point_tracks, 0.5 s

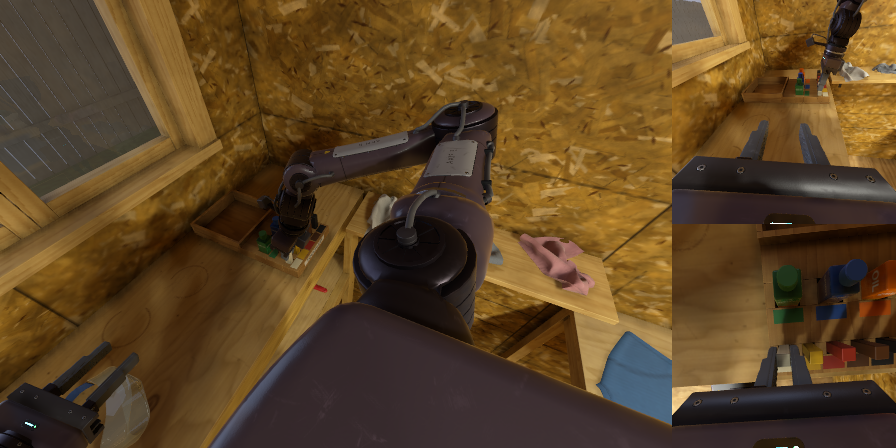R -132 78 719, -24 59 77, 43 -65 63, 16. L -354 214 424, 22 -47 86, 94 33 -6, 40. Base. Head -66 46. Camera 1642, 0 -70 -72
0: (291.7, 226.0, 0.627)
1: (283.1, 256.3, 0.708)
2: (290.2, 246.9, 0.730)
10: (22.8, 444.8, 0.321)
11: (131.7, 362.9, 0.422)
12: (98.3, 349.4, 0.426)
base: (0.000, 0.000, 0.000)
head: (-1.152, 0.798)

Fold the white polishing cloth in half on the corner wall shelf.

0: (291.7, 226.0, 0.627)
1: (281.6, 258.3, 0.703)
2: (291.7, 245.0, 0.735)
10: (22.6, 445.1, 0.320)
11: (132.5, 363.5, 0.421)
12: (97.4, 349.3, 0.425)
